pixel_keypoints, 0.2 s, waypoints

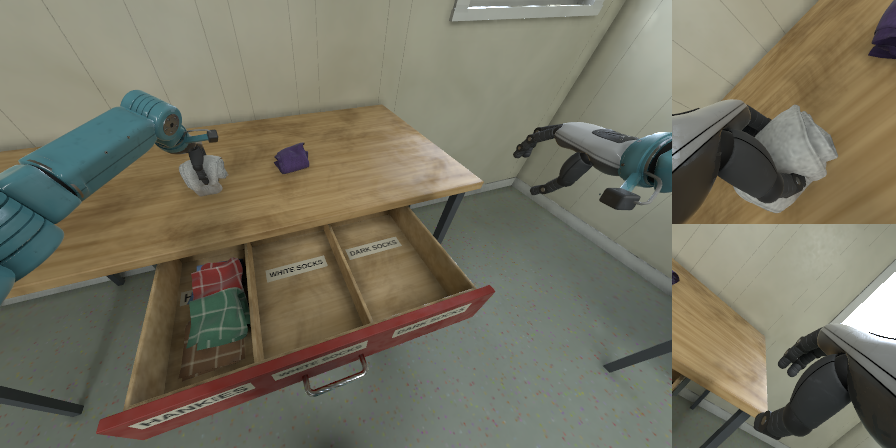R 359 -99 445, -8 26 96, -15 -96 25, 59, tips 15 10 124, 21 84 125, 4 84 125. L -350 -129 646, 1 71 71, 34 66 -67, 25, tips 15 -28 124, 21 -67 125, 5 -68 125. Base. Head 0 45. Camera 1227, 0 -71 -71

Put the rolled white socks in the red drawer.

R767356500701450498684388502t500500500i500500500m500501500 L347355478368428485368417478t500499500i500501500m500500500 B500500500
